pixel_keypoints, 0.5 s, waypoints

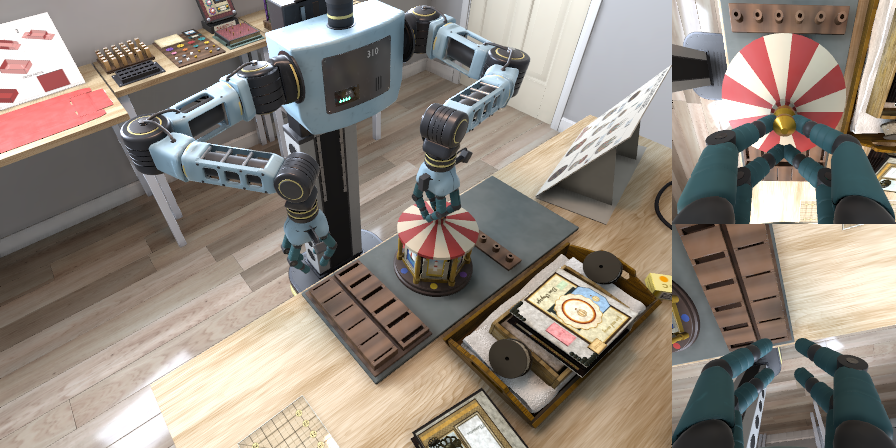R -52 73 906, 7 70 71, -91 34 -24, 22, tips 19 -19 131, 19 19 131, -19 19 131, -19 -19 131. L 215 -26 938, 8 70 71, 59 54 -60, 10, tips 19 13 130, 19 -13 130, -19 -4 130, -19 5 130. Base. Camera 870, -7 -70 -71

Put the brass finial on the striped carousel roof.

R467490500i500501500m500500500r500500500 L599407519593476521596467514t500474485i500539471m500537468r500464469 B500500500
